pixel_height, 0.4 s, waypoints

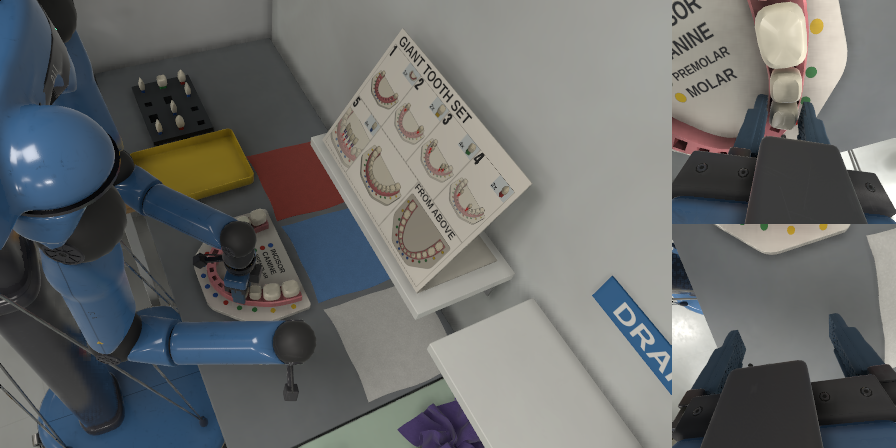R -3 1114 466, -12 93 34, 94 0 33, 94. L -99 1200 643, 0 100 0, -17 1 -99, 36. Base. Camera 1252, 9 81 58, 99 -10 0

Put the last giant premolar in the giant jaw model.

R278347139 L241289054500500500506 B500500500
